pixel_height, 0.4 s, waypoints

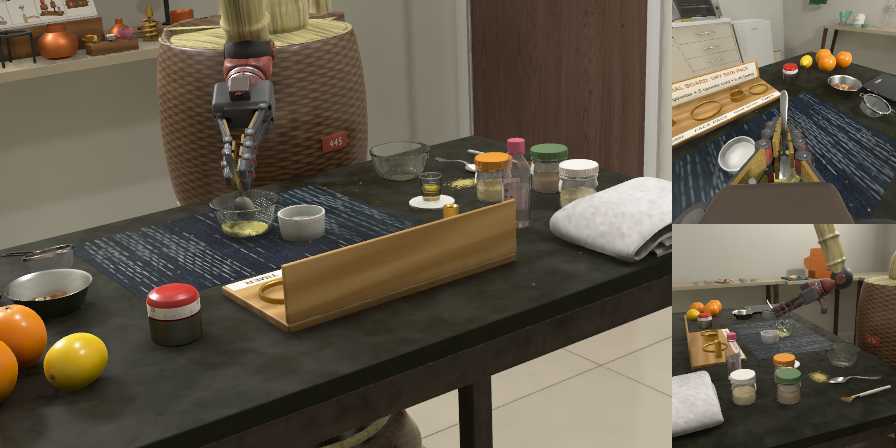R -175 441 1588, -5 49 -87, -100 0 5, 7. Camera 540, -2 32 95, 100 6 0

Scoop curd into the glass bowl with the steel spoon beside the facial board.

R232151137516500499493
